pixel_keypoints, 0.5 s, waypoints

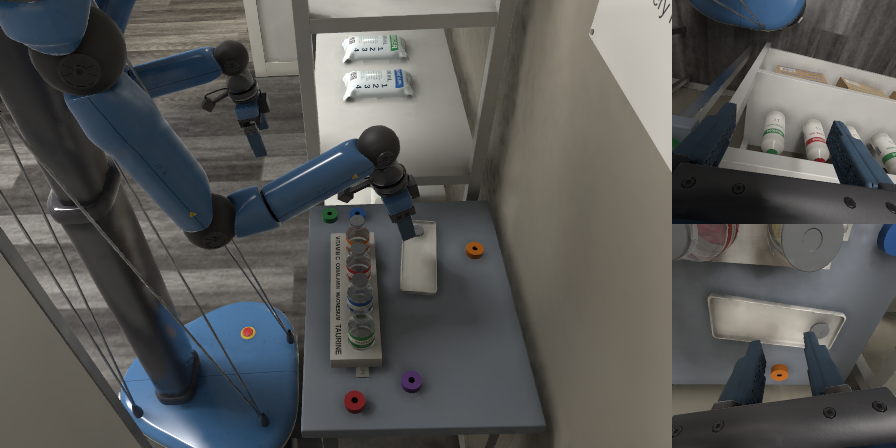R 137 2 1169, 28 61 74, -26 -70 67, 41. L -182 -209 1398, 19 66 72, -4 -73 68, 94. Base. Camera 962, -4 -68 -73

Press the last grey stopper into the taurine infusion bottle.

R570437569585507565576477563 L410310500
